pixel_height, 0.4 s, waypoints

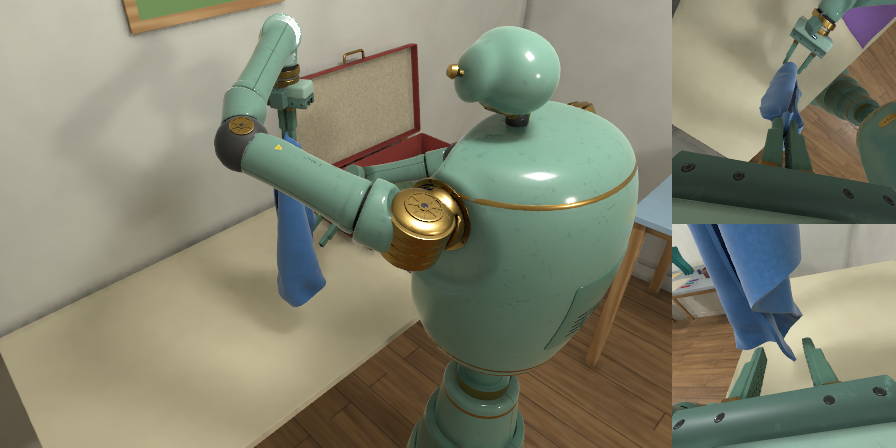R -88 801 1080, -57 41 -71, -78 0 62, 45. L -123 478 1030, -1 100 0, 94 0 -33, 5. Base. Camera 1037, -2 57 82, 100 4 0

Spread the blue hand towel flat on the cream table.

R313238234500500500500 L288134559500500500495 B500500500
